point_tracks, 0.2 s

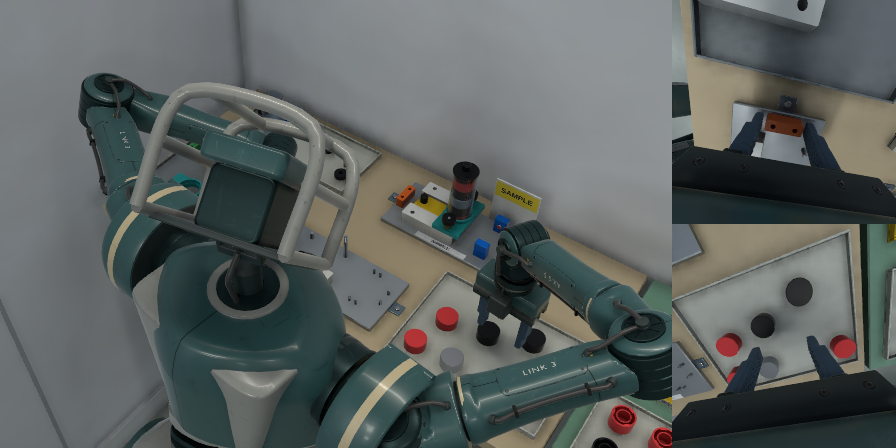R 277 174 1374, -1 70 72, 76 48 -45, 62. L -105 20 1586, -1 68 73, 59 -58 56, 57. Base. Camera 1192, 1 -69 -72
0: (513.0, 280.9, 1.288)
1: (480.3, 314.3, 1.393)
2: (522.1, 340.6, 1.356)
10: (278.4, 188.7, 1.499)
11: (293.2, 221.6, 1.608)
12: (267.9, 245.1, 1.565)
base: (0.000, 0.000, 0.000)

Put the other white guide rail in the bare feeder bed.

0: (512.9, 281.1, 1.288)
1: (480.2, 314.5, 1.392)
2: (522.0, 340.8, 1.356)
10: (277.3, 183.3, 1.488)
11: (292.6, 216.9, 1.597)
12: (266.6, 240.2, 1.555)
